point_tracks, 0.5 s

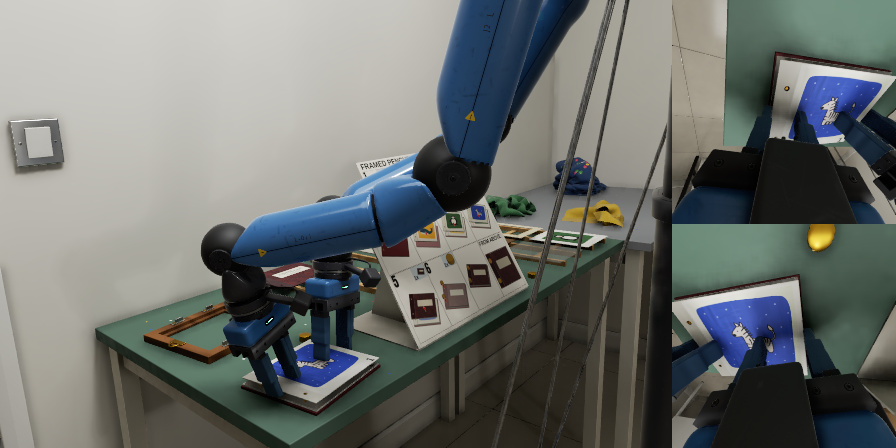R -5 212 937, 0 100 6, 59 -5 81, 54. L -82 236 837, 30 90 32, 55 -44 71, 34. Base. Camera 433, -5 -98 -21
0: (331.9, 277.4, 0.930)
1: (318.8, 352.4, 0.907)
2: (344.7, 342.2, 0.967)
10: (253.5, 311.2, 0.798)
11: (291.9, 366.7, 0.856)
12: (269.8, 389.5, 0.818)
base: (0.000, 0.000, 0.000)

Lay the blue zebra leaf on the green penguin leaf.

0: (330.5, 278.2, 0.928)
1: (317.0, 353.2, 0.905)
2: (342.6, 343.6, 0.964)
10: (254.4, 312.8, 0.800)
11: (292.9, 367.8, 0.858)
12: (271.5, 390.2, 0.821)
